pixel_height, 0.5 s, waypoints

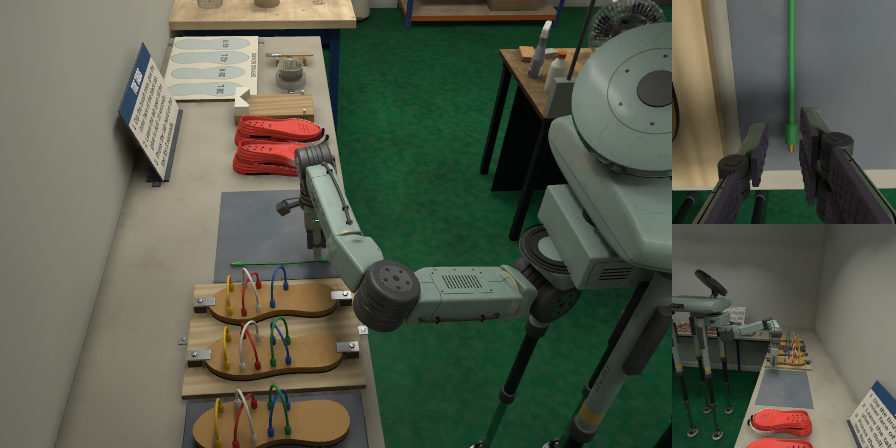R -17 969 1012, 4 100 1, -7 0 100, 24. Base. Camera 1027, 2 66 75, 100 -3 0

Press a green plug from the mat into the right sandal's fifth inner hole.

R317246051500499498500 B500500500
